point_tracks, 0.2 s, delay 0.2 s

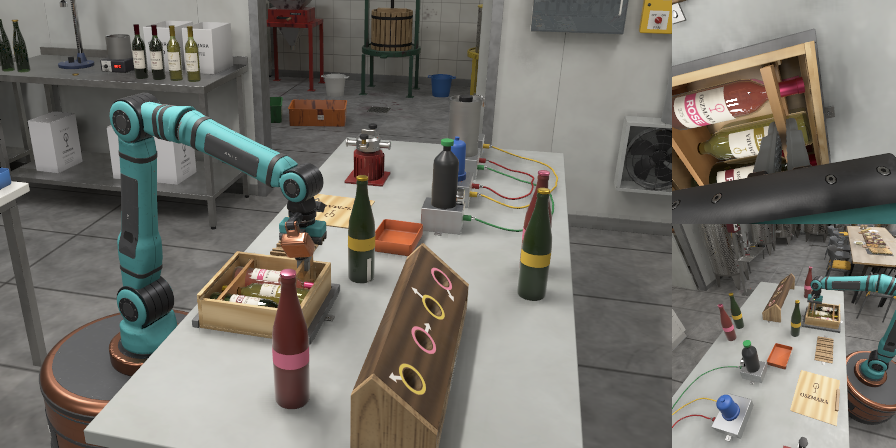R -83 105 1808, 0 92 40, 97 10 -24, 8. Base. Camera 938, 0 -92 -40
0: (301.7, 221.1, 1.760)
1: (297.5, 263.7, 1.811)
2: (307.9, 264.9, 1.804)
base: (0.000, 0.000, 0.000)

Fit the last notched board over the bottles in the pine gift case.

0: (302.2, 225.4, 1.767)
1: (299.4, 267.8, 1.817)
2: (306.9, 268.7, 1.812)
